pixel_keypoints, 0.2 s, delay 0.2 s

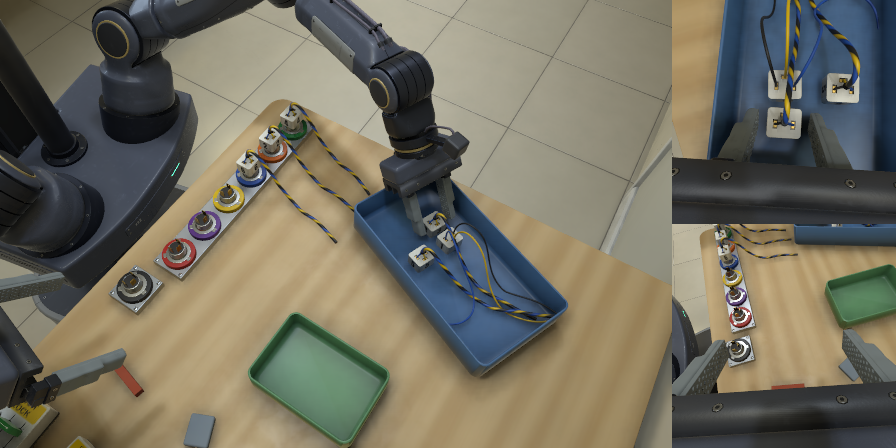R -269 101 568, 52 -11 85, 70 62 -36, 110. L 152 -9 844, 29 82 49, -84 46 -29, 47. Camera 741, 0 -53 -85

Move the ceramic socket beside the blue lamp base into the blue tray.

R129695500213582500279707500 L579375486579495487613465487
